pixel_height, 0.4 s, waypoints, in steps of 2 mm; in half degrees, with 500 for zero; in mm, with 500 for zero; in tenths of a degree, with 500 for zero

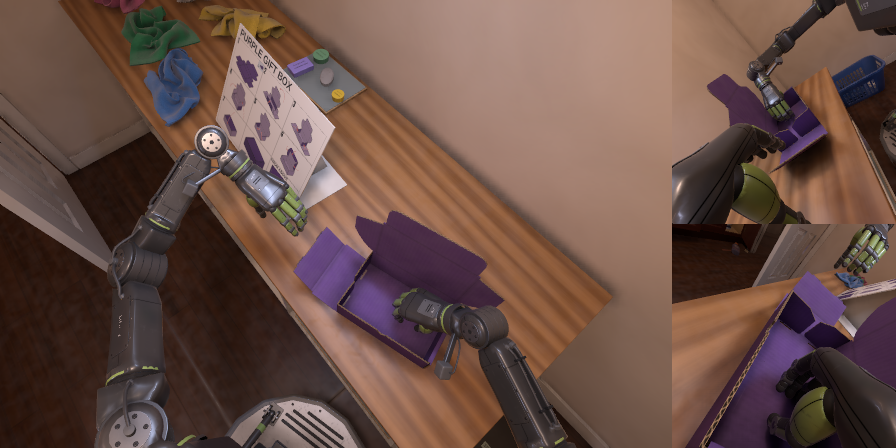R 170 888 197, 0 100 1, -81 -1 58, 26, tips 15 26 124, 21 67 125, 4 68 125, -13 68 121, -27 70 109. L -130 777 401, 24 96 -16, -79 28 54, 92, tips 15 6 125, 21 -100 126, 4 -103 125, -12 -102 121, -27 -99 105. Base. Camera 1666, 0 89 45, 100 0 0

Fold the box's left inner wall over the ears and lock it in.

R407324380500500501484t502506500i500500500m500500500l500500500 L281232418497498496490t500495500i500504499m500509500r500507500l500503501 B500500500
